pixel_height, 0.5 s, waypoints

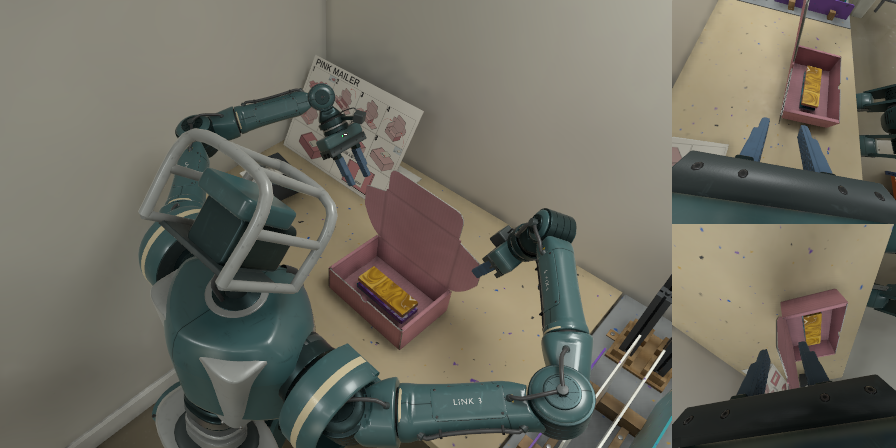R 315 857 722, -30 89 35, -75 1 -66, 41. L 59 868 1012, 43 77 -47, -74 1 -67, 40. Base. Camera 1089, 0 71 70, 100 -1 0

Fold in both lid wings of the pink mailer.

R473271183498500503490 L367195179499500502490 B500500500
